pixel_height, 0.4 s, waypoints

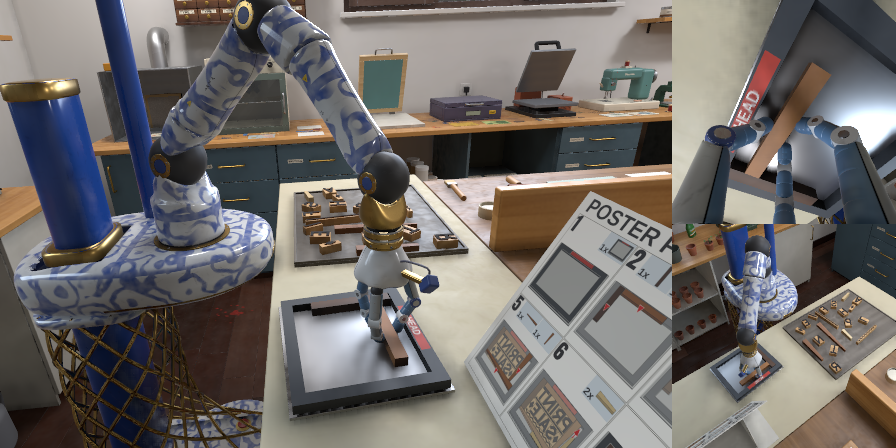R 60 427 579, 0 100 -2, -98 -1 -17, 29, tips 0 -23 147, 19 11 147, -19 12 146. Base. Camera 452, -2 39 92, 100 4 0

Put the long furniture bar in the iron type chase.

R382325025500500500507t500496500i504502500m496502500 B500500500
